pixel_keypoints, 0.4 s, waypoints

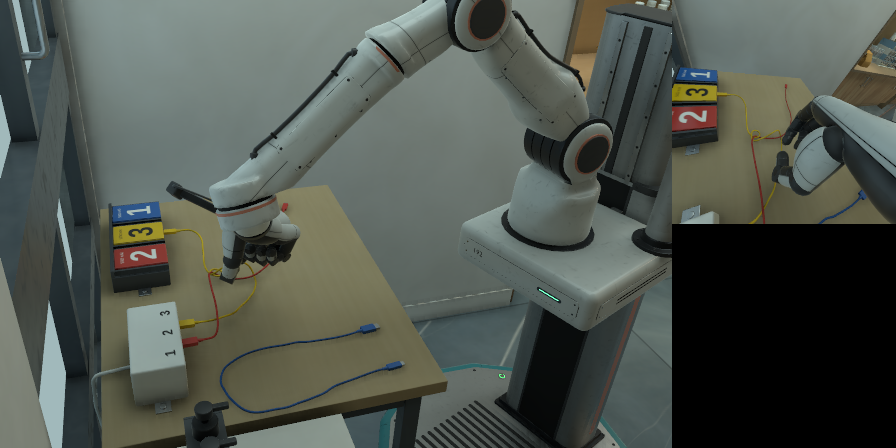R -176 81 1186, -30 74 60, 35 -50 79, 3, tips 24 49 155, 26 85 157, 9 61 105, -14 57 94, -31 55 85. Base. Camera 773, 4 -85 -52

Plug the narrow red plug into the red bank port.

R429450577416515587424511579t500500500i499500500m500500501r500501499l501500500 B500500500
